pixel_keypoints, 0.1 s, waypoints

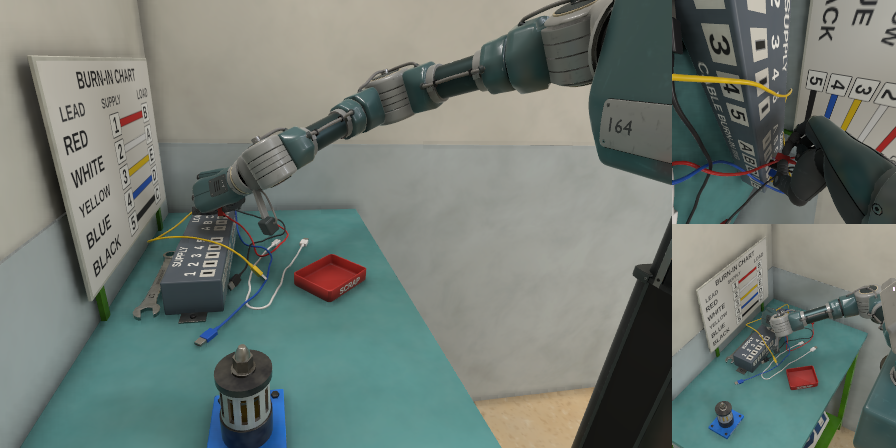R -242 -28 793, -18 21 96, -96 17 -22, 2, tips 17 34 106, 18 57 109, 7 45 63, -10 43 56, -22 42 51. Base. Camera 1194, 4 -92 -39

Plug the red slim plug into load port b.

R377457503388481502380483503t502516491i504483489m500499501r500499500l501499501 B500500500
